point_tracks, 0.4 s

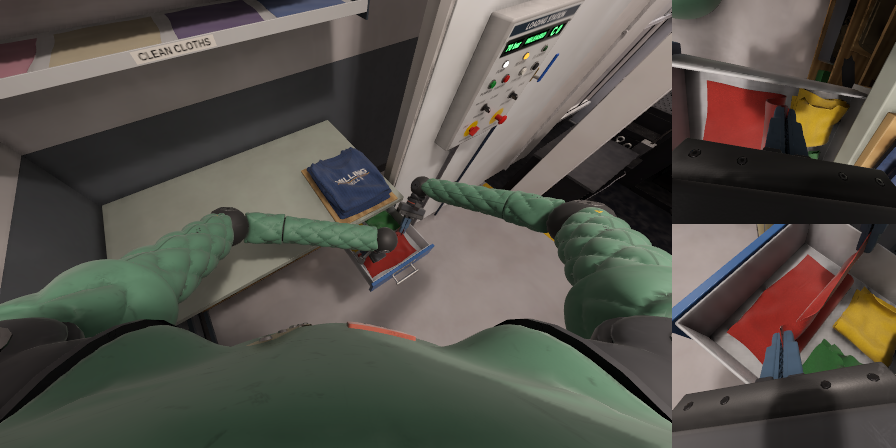R 303 28 1022, -30 90 31, -95 -28 -12, 2. L 119 120 961, -23 31 92, -51 -85 16, 2. Base. Head 0 58. Camera 1665, 0 -52 -85
0: (412.1, 204.8, 0.985)
1: (403.6, 229.8, 1.023)
2: (399.1, 228.5, 1.021)
10: (373.6, 244.9, 0.850)
11: (361.5, 248.9, 0.963)
12: (364.2, 253.3, 0.959)
base: (0.000, 0.000, 0.000)
head: (-0.002, 1.013)

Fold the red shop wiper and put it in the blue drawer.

0: (409.1, 207.2, 0.970)
1: (404.2, 231.3, 1.026)
2: (399.7, 231.3, 1.020)
10: (375.7, 249.6, 0.852)
11: (362.6, 251.3, 0.965)
12: (365.3, 256.0, 0.963)
head: (-0.003, 1.010)
